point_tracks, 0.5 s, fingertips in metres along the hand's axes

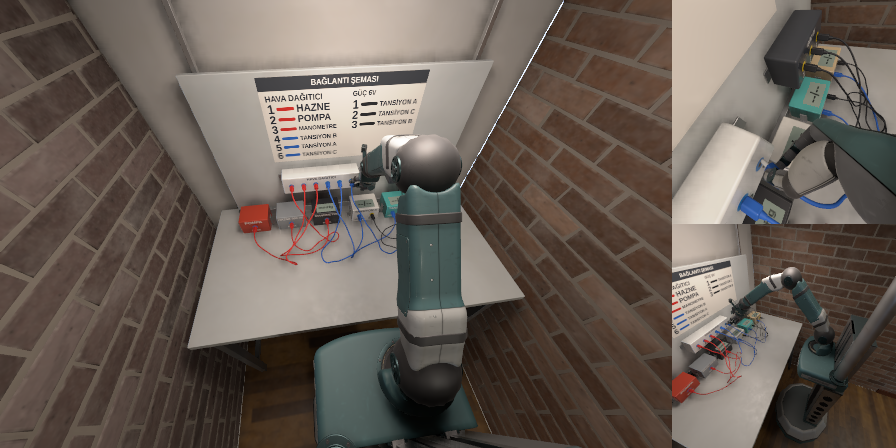R 74 -161 925, -63 3 78, 76 24 60, 0, tips 25 35 124, 16 54 126, 7 45 63. Base. Head -7 50. Camera 811, 0 -64 -77
0: (375.1, 178.7, 0.832)
1: (351.1, 183.1, 0.919)
2: (354.6, 184.8, 0.931)
3 thumb: (0.025, 0.035, 0.124)
4 index: (0.016, 0.054, 0.126)
5 middle: (0.007, 0.045, 0.063)
base: (0.000, 0.000, 0.000)
head: (-0.119, 0.874)

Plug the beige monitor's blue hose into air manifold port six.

3 thumb: (0.019, 0.054, 0.117)
4 index: (0.020, 0.034, 0.117)
